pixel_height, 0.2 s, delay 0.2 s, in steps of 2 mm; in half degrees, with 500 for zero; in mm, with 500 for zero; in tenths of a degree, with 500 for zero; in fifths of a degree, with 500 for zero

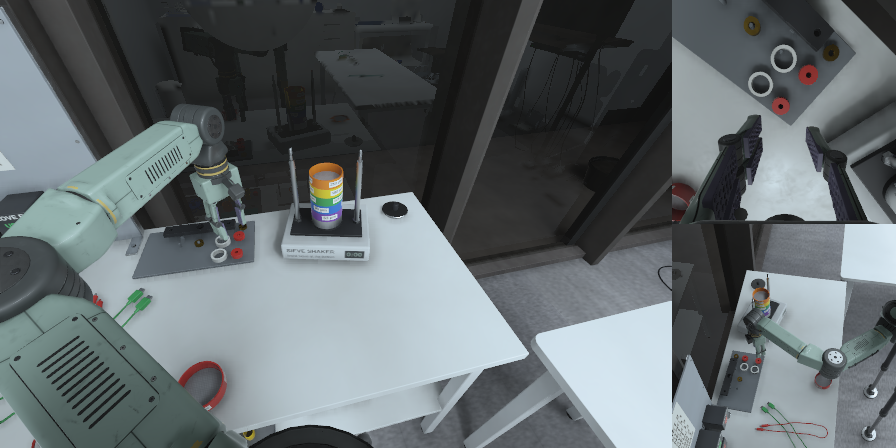R -254 468 523, 0 100 0, 65 0 76, 47. Base. Head -12 42. Camera 1355, 0 67 74, 100 0 0

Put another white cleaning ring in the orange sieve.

R214237420500500501500
